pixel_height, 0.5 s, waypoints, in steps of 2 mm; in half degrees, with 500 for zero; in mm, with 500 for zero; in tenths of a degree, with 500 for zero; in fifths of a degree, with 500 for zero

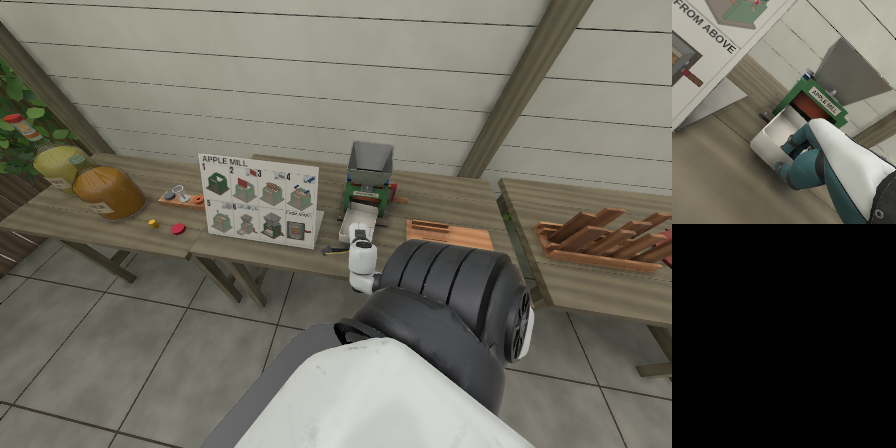R 70 692 467, 2 96 29, 5 -29 96, 0, tips 15 41 123, 21 53 125, 4 51 124, -13 49 121, -27 49 109. Base. Head -50 51. Camera 1495, 0 79 62, 100 -1 0

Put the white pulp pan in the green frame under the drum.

R358233402500491500500t499533482i498469481m501491495r501498499l500500500 B500500500 E500500
